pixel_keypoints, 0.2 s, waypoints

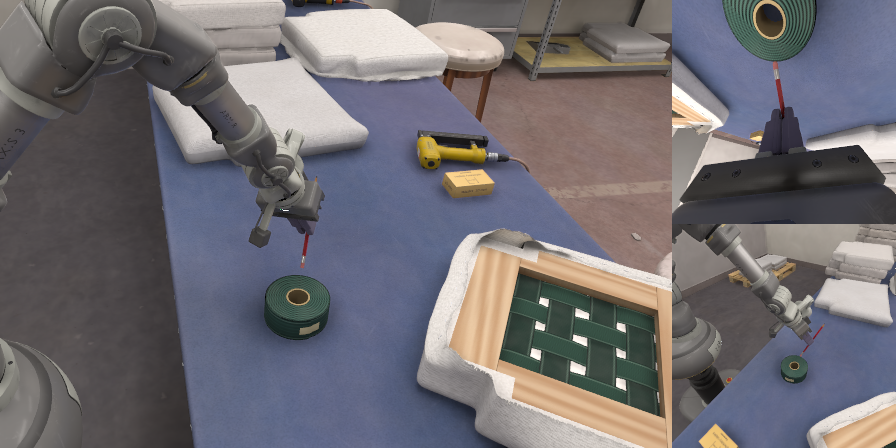R -52 1 1051, 22 43 88, -95 -12 30, 5. Camera 799, 11 -79 -61

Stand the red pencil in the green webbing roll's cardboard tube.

R438486473472518479462513479
